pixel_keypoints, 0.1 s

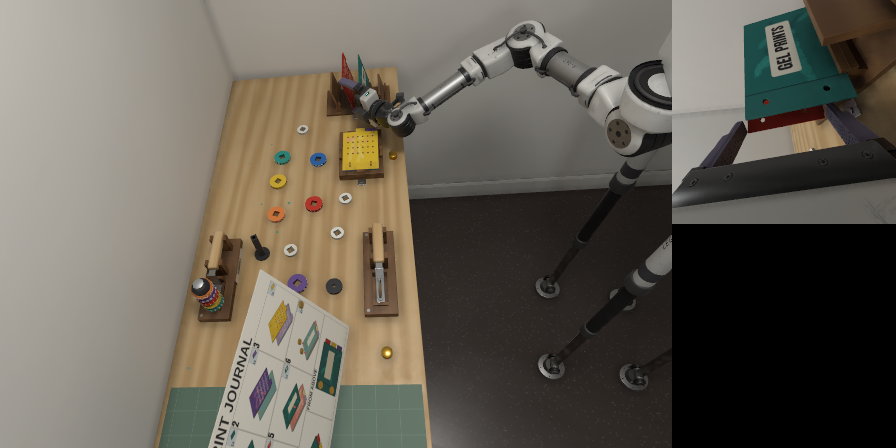R 45 -392 1361, -61 -50 62, 37 51 78, 110. Base. Camera 1008, -12 -55 -83

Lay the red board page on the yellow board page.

R539329500507288505519328496 B500500500
